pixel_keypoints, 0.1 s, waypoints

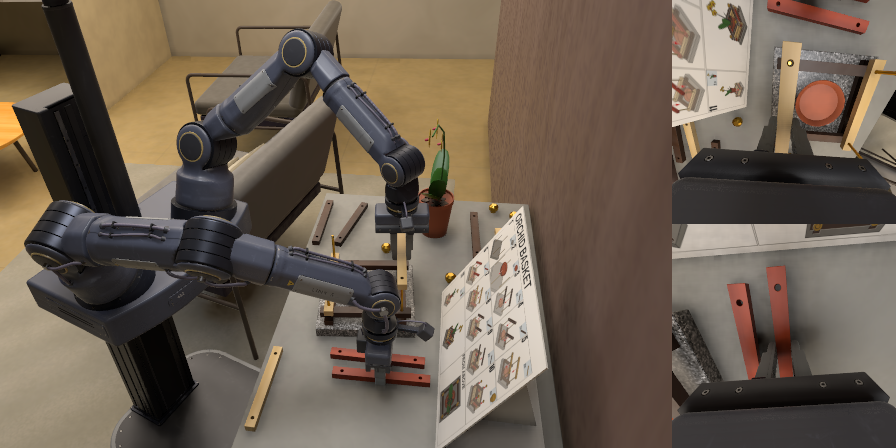R 92 306 1133, 6 81 59, -16 59 -79, 19. L 144 65 1223, 6 80 60, -99 0 10, 19. Base. Camera 937, -6 -80 -59

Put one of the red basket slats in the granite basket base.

R543662501544717494543728507 L563515536559577532568577534 B500501500
